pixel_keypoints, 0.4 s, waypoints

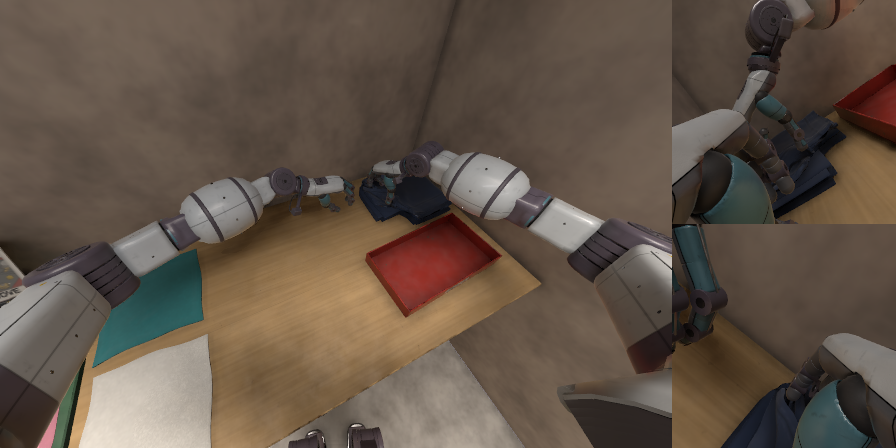R 169 -127 895, -4 59 80, -56 -68 47, 59, tips 22 4 153, 22 113 155, 9 54 93. L 24 -71 828, 39 44 81, -83 55 10, 30, tips 21 -33 154, 30 -83 155, 6 -83 154. Base. Camera 696, 0 -64 -77

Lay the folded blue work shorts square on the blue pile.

R547417508547459511537448499t500516500i500484500m500500500 L492441500501474499510465501t500499500i500500500m500500500 B500500500
